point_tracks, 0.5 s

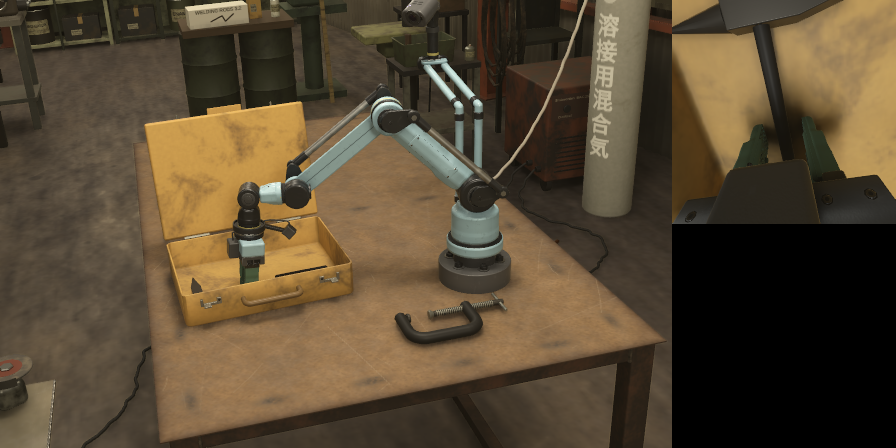R -191 137 1857, -4 92 39, -29 -38 87, 40. Camera 1752, -6 -91 -42
0: (248.0, 235.4, 1.810)
1: (250.9, 291.5, 1.831)
2: (245.2, 279.2, 1.883)

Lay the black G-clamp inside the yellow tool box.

0: (246.3, 215.9, 1.790)
1: (249.4, 272.9, 1.811)
2: (243.8, 260.9, 1.864)
